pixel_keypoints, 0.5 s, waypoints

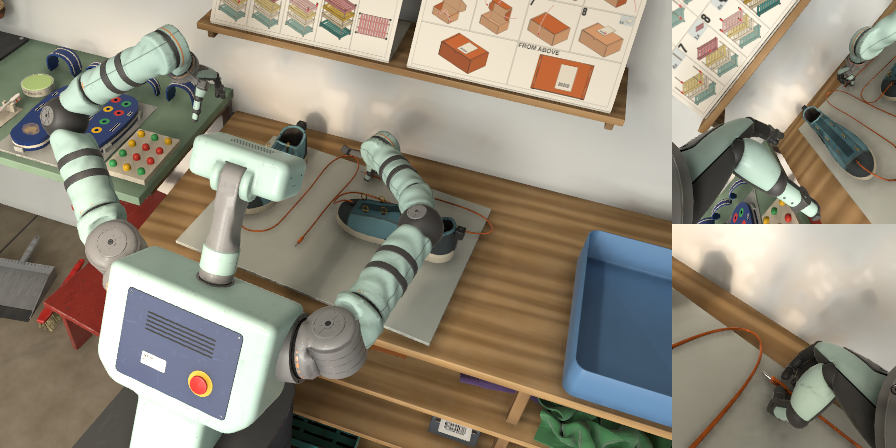R 89 -125 1735, -26 62 74, 45 -61 66, 5, tips 14 27 90, 15 52 91, 5 36 63. L -270 -250 1415, -5 72 70, -42 61 -67, 81, tips 13 10 103, 18 -89 104, 3 -90 105. Base. Camera 1123, 5 -72 -70

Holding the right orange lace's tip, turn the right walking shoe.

R547378500532430501534424498t500507500i500491500m500500500 L367247500359341500385305500 B500500500
